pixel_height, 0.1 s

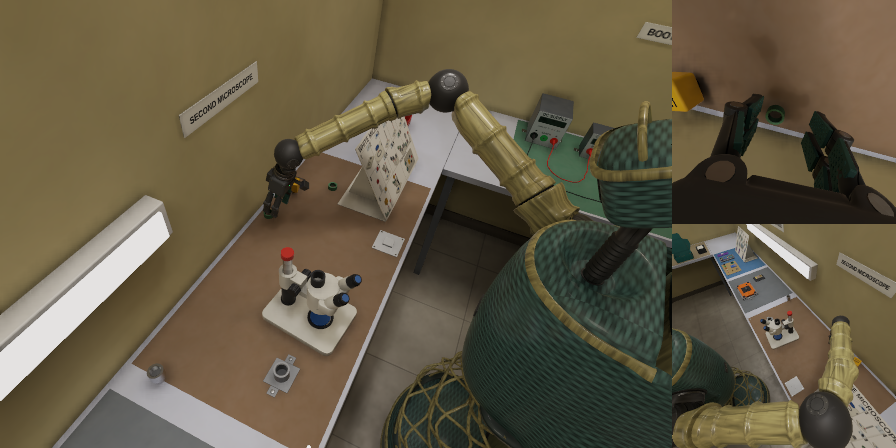R -132 936 974, -20 98 9, -41 0 -91, 62. Base. Camera 1020, 5 72 69, 100 -7 0

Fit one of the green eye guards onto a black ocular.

R273203071501500501500 B500500500
